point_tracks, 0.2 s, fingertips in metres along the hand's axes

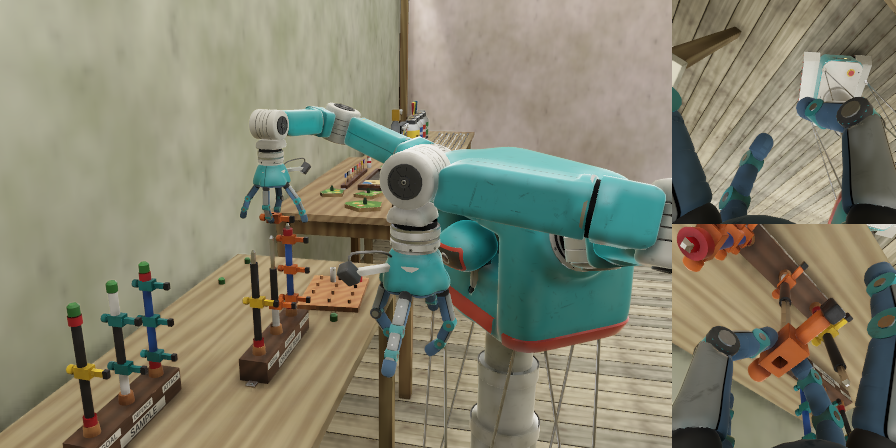R -146 -17 1440, 2 96 28, -28 27 -92, 16, tips 0 -16 123, 76 0 122, 0 14 123, -76 0 121. L 97 149 777, 2 96 28, -92 -10 39, 30, tips 0 22 123, 96 0 109, 0 -22 123, -96 0 108. Base. Camera 728, -2 -96 -28
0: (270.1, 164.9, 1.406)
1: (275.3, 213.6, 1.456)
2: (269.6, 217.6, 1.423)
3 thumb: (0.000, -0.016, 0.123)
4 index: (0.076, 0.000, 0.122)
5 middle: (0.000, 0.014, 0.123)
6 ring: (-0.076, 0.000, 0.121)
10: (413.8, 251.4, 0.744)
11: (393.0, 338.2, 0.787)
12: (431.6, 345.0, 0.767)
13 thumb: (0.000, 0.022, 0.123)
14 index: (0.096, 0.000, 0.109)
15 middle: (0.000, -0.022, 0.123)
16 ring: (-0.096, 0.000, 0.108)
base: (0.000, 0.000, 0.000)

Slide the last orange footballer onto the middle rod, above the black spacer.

0: (268.3, 167.2, 1.404)
1: (273.0, 216.7, 1.447)
2: (269.7, 219.1, 1.428)
3 thumb: (0.000, -0.007, 0.118)
5 middle: (0.000, 0.003, 0.118)
10: (413.7, 251.3, 0.744)
11: (392.7, 338.1, 0.787)
12: (431.7, 345.0, 0.767)
14 index: (0.096, 0.000, 0.108)
base: (-0.001, 0.000, -0.001)
